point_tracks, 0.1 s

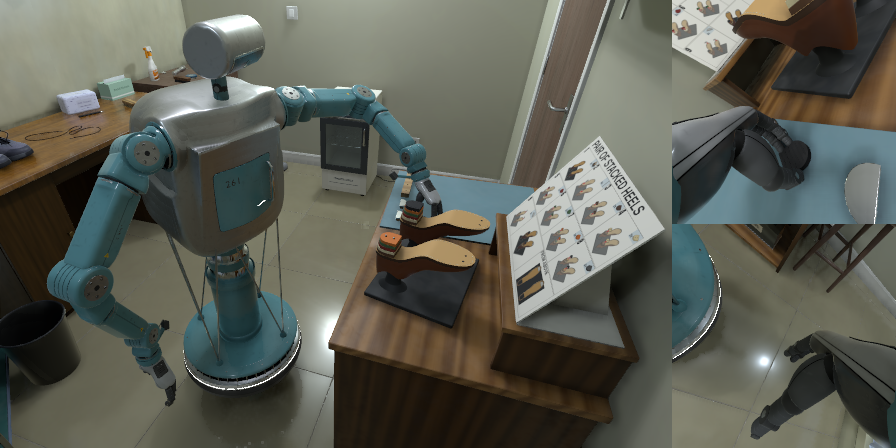R -536 485 1165, -48 60 64, 70 70 -14, 96, tips 15 -12 123, 21 106 124, 4 106 125. L 309 -16 1322, 0 84 55, -62 -43 66, 37, tips 15 -19 124, 24 -71 126, 6 -70 125. Base. Camera 1476, 1 -83 -55
0: (165.3, 369.4, 1.088)
1: (145.3, 369.3, 1.173)
2: (169.7, 398.5, 1.156)
3: (0.015, -0.012, 0.123)
4: (0.021, 0.106, 0.124)
5: (0.004, 0.106, 0.125)
10: (430.1, 187.1, 1.257)
11: (418.9, 214.7, 1.341)
12: (431.7, 221.8, 1.304)
13: (0.015, -0.019, 0.124)
14: (0.024, -0.071, 0.126)
15: (0.006, -0.070, 0.125)
base: (0.000, 0.000, 0.000)

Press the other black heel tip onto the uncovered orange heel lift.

0: (165.4, 369.4, 1.088)
1: (145.3, 369.2, 1.173)
2: (169.7, 398.5, 1.156)
10: (430.6, 182.6, 1.247)
11: (421.1, 211.7, 1.326)
12: (430.6, 216.8, 1.299)
13: (0.016, -0.033, 0.121)
14: (0.024, -0.064, 0.124)
15: (0.006, -0.065, 0.124)
